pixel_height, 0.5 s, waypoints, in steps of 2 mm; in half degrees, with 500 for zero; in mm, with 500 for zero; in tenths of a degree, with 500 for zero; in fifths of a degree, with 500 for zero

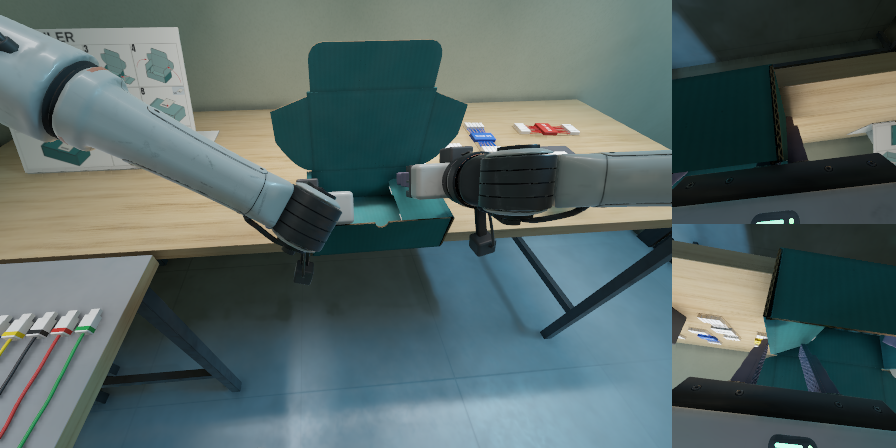R 161 308 425, -7 57 82, -100 0 -9, 56. L -51 358 405, -7 62 78, -100 0 -9, 9. Base. Head 1 46. Camera 1160, 0 72 70, 100 0 0

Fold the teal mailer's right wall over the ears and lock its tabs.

R419188410502501500471 L311205399500501500491 B500500500 E501500
